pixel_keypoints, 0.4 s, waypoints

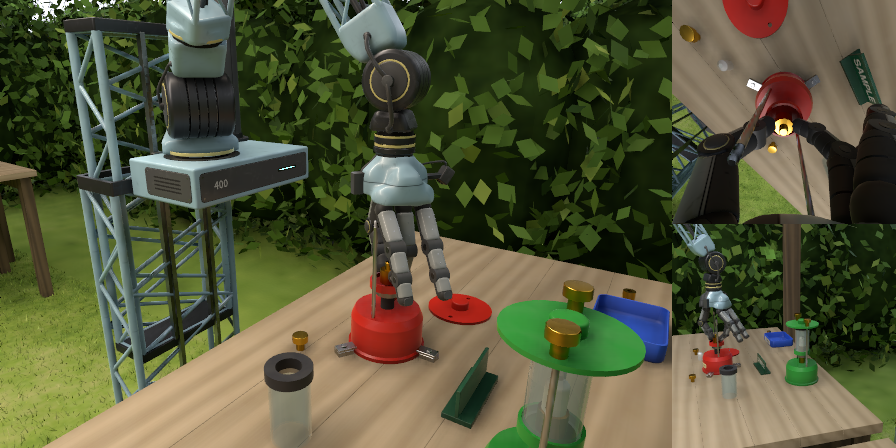R 84 64 737, 0 95 31, 32 30 -90, 20, tips 0 -23 175, 30 112 167, 0 20 177, -30 114 165. Camera 426, 0 -95 -31

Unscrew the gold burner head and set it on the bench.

R556448498545557481560561517t500527487i500497502m500459477r500487508
